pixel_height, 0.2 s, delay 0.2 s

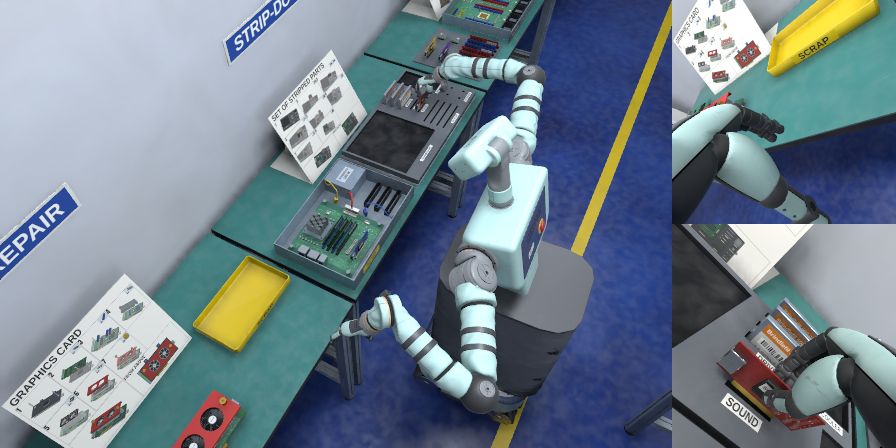R 254 1431 1660, -5 100 -1, -86 -4 52, 5, tips 13 30 104, 18 48 105, 4 49 105. L -39 1398 635, 0 100 0, 100 0 3, 81, tips 13 10 103, 18 -89 104, 3 -90 105. Base. Camera 1511, -5 80 59, 100 6 0

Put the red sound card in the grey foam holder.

R422098073500500502495t502513495i499491496m499495498 L351338113500500500500 B500500500
